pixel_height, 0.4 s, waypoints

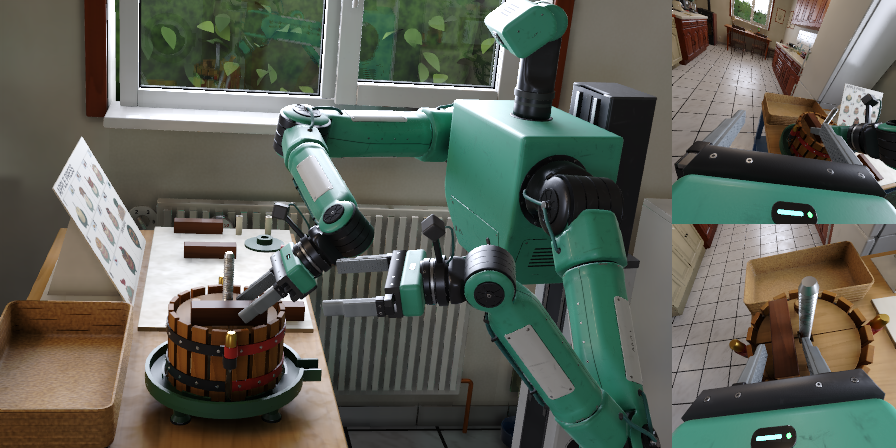R -103 615 1367, -74 66 -12, -16 0 99, 52. L 40 489 1175, -96 20 17, 15 -13 98, 110. Base. Camera 801, 2 32 95, 100 -7 0

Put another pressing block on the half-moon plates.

R262281220 L338285313 B500500500
